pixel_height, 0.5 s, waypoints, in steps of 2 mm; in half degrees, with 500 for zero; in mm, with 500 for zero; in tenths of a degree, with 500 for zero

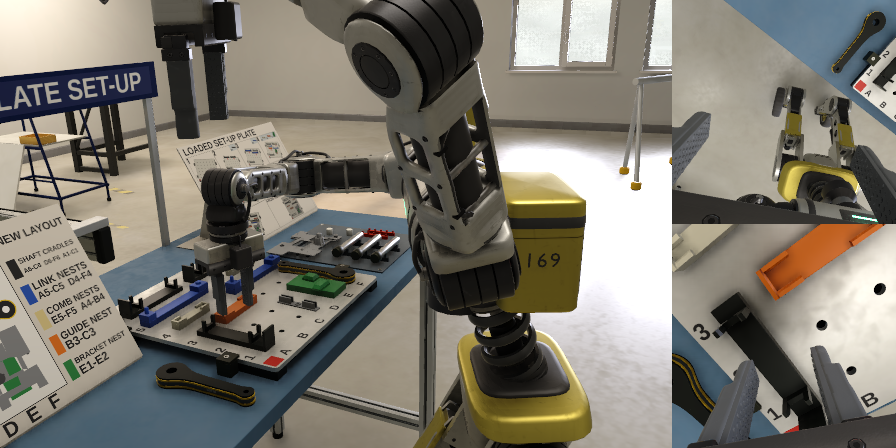R -194 458 970, 0 100 0, 75 0 66, 42. L -143 90 649, 0 100 0, 6 0 100, 110. Base. Camera 1403, -1 31 95, 100 4 0

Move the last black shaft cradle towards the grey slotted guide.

R234308472500458500500 L204117656 B500500500
